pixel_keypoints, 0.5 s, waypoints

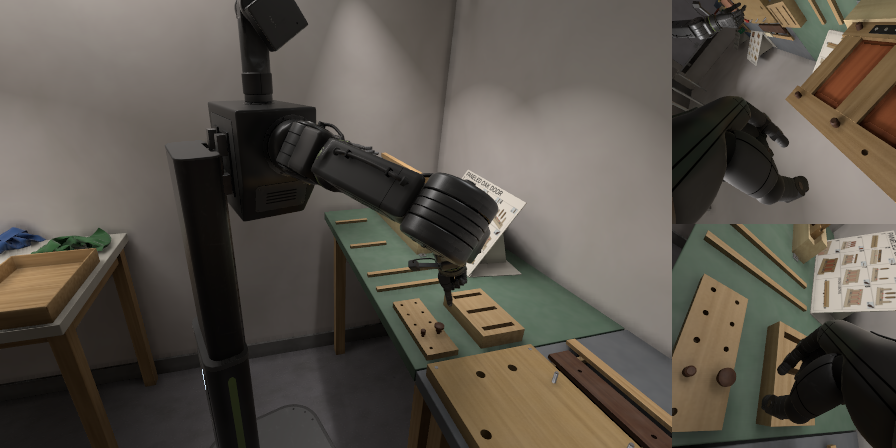R 277 179 859, 19 95 26, 26 -30 92, 14, tips 13 21 105, 13 58 105, 6 37 63, -8 34 56, -17 33 50. L 168 -273 1408, 99 -6 16, -17 -54 82, 22, tips 12 -15 104, 13 -63 105, 6 -36 62, -8 -34 55, -17 -32 50. Base. Camera 640, 0 -92 -39

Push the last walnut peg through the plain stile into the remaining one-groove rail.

R593581510589648529588636527t500500500i500500501m500500500r500500500l500500500 L511398500539395497542399504t501500500i500500500m500500500r500500500l500500500 B500500500
